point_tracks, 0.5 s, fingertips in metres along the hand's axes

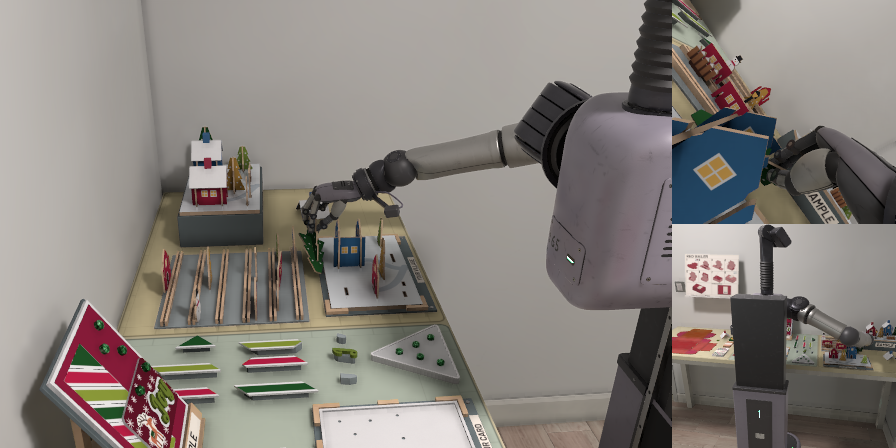R -44 5 1289, -46 79 41, -88 -35 -32, 0, tips 13 32 105, 20 43 105, 6 44 105, -8 35 50. Base. Camera 614, 1 -90 -43
0: (341.1, 175.4, 1.240)
1: (317.2, 227.3, 1.293)
2: (308.1, 223.8, 1.286)
3 thumb: (0.013, 0.032, 0.105)
4 index: (0.020, 0.043, 0.105)
5 middle: (0.006, 0.044, 0.105)
6 ring: (-0.008, 0.035, 0.050)
base: (0.000, 0.000, 0.000)

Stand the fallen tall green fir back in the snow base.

0: (339.9, 151.4, 1.241)
1: (316.0, 204.3, 1.293)
2: (306.9, 200.6, 1.287)
3 thumb: (0.013, 0.038, 0.103)
4 index: (0.019, 0.039, 0.104)
5 middle: (0.005, 0.041, 0.104)
